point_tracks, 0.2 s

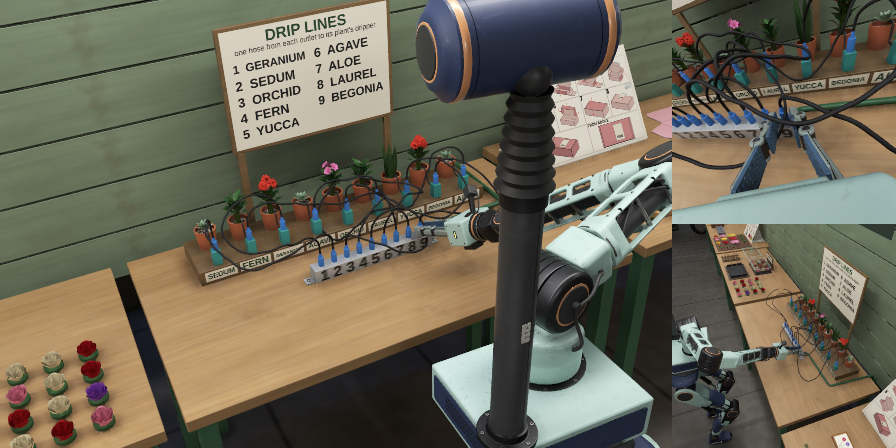R 224 11 1732, -54 3 84, 78 -37 51, 22. Base. Camera 984, -8 -85 -52
0: (459.0, 226.2, 1.630)
1: (419.5, 230.6, 1.721)
2: (431.6, 224.2, 1.742)
base: (0.000, 0.000, 0.000)

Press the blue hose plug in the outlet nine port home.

0: (458.0, 226.4, 1.632)
1: (418.7, 230.8, 1.723)
2: (430.8, 224.3, 1.744)
